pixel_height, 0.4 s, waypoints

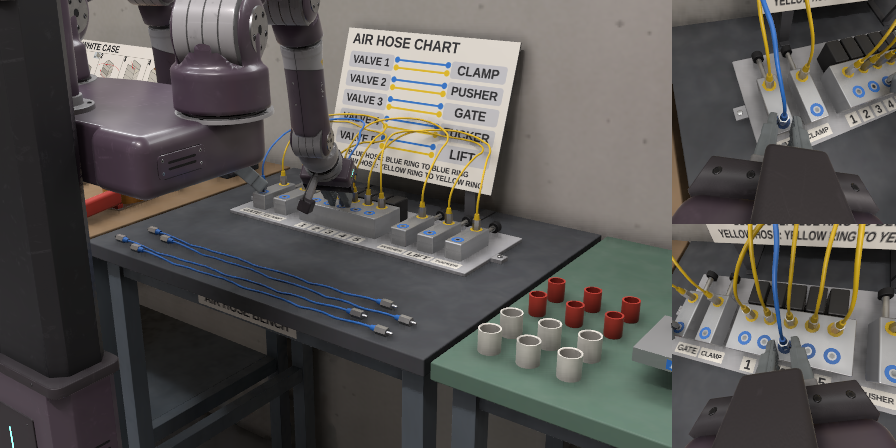R -3 551 1646, 21 72 67, 95 1 -31, 20. L -177 557 1780, 64 72 27, 38 0 -92, 20. Base. Camera 621, -1 34 94, 100 2 0

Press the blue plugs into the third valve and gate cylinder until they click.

R340189085499500500500 L260175077500500500500 B500500500
